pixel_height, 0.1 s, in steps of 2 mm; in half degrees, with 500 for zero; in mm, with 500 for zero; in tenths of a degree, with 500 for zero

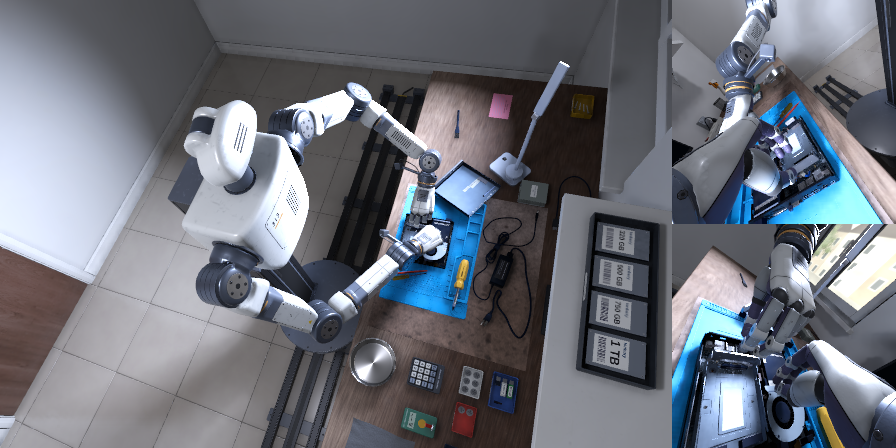R 95 1373 587, 23 95 19, 71 -30 63, 0, tips 15 43 124, 24 51 125, 6 51 125, -10 41 60, -22 40 55. L 53 1350 662, -5 99 -14, 29 15 94, 22, tips 15 -28 124, 24 -65 125, 6 -65 125, -10 -41 66, -21 -39 59. Base. Camera 2179, -16 89 44, 98 18 0

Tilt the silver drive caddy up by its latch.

R430240399500500500500t501503499i500498499m500499499r500500500l501500500 L416218414500500500501t500500500i500500500m500500500r500500499l500500500 B500500500
